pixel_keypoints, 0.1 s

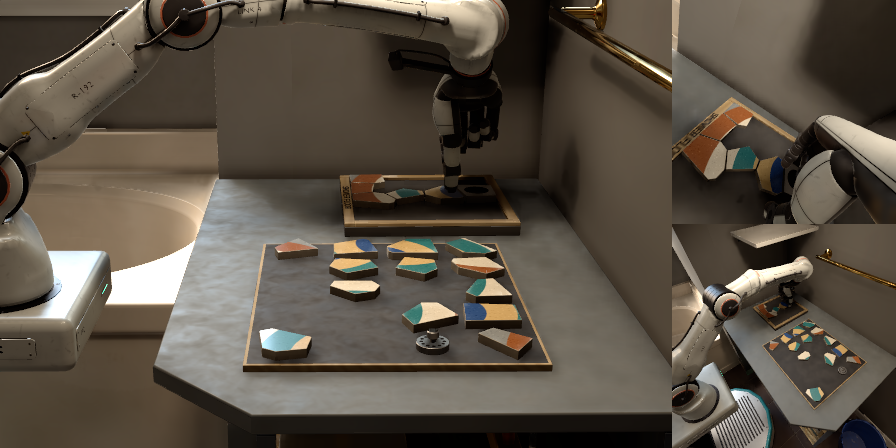R 186 -84 1713, 0 95 32, 6 -32 95, 37, tips 21 25 176, 22 106 177, 9 62 104, -14 57 93, -30 56 84. Base. Camera 535, 0 -95 -32

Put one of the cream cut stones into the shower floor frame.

R619324469613442471619429469t500501500m500500501r500500500l500500501 B500500500
